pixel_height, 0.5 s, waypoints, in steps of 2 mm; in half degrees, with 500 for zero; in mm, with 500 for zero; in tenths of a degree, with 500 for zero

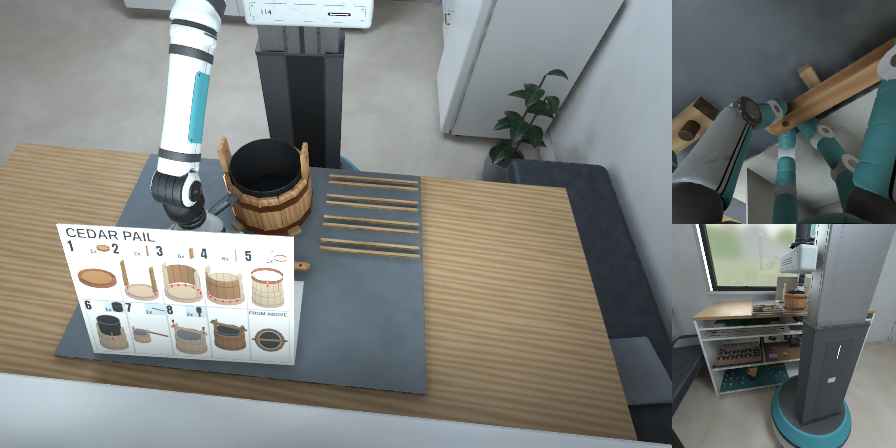R -284 832 470, 0 100 0, -10 0 -100, 19, tips 0 -9 147, 115 -37 127, 10 19 149, -10 19 149, -113 -37 129. Base. Camera 1704, 1 83 56, 100 -2 0

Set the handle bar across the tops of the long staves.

R184224495500500499485t500519488i504499495m495485493r505486494l500500500 B500500500
